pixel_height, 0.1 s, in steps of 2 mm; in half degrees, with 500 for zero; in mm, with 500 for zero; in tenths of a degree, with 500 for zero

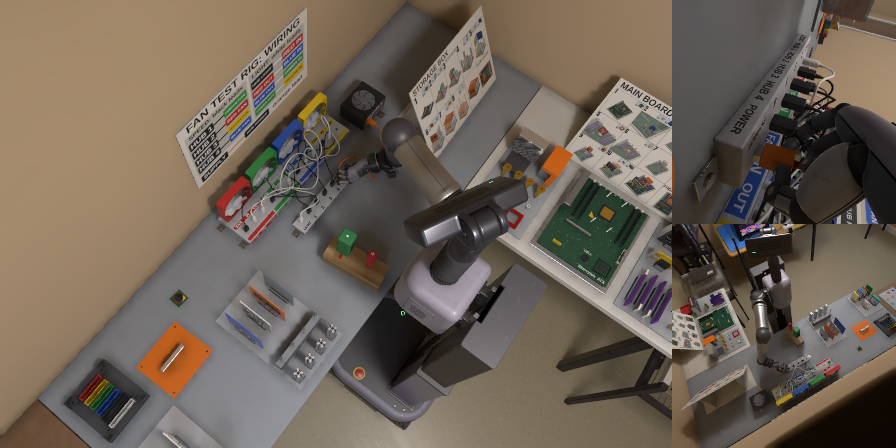R 85 1603 804, -67 60 44, -61 -10 -79, 2, tips 12 33 88, 14 57 92, 6 38 54, -8 36 48. Base. Camera 2443, 4 93 36, 100 -5 0

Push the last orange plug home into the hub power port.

R338171420500500499505t503490503i500499499m500500507r500498505 B500500500
